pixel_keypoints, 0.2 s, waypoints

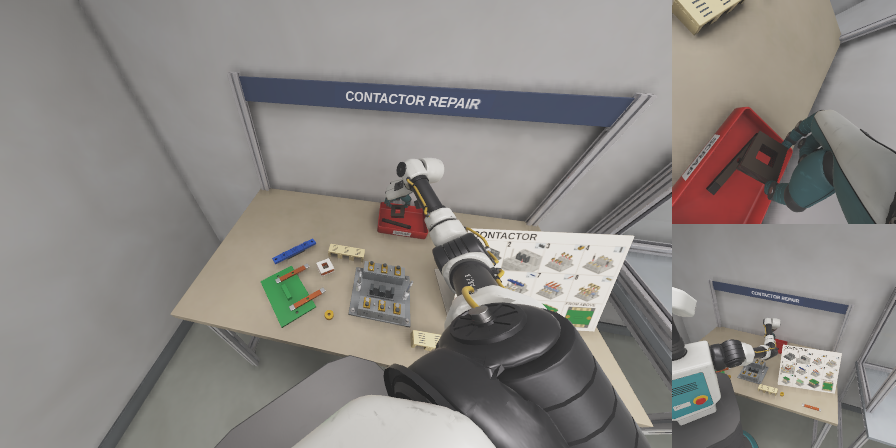R 245 -75 883, 33 40 86, -93 -4 37, 28, tips 16 18 124, 15 76 125, 6 45 62, -10 43 56, -22 42 51. Base. Head -32 46. Camera 708, 0 -69 -72

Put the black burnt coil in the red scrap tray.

R557446500565470503556470497t502532491i504468490m500500500r500499501l500500500 B500500500
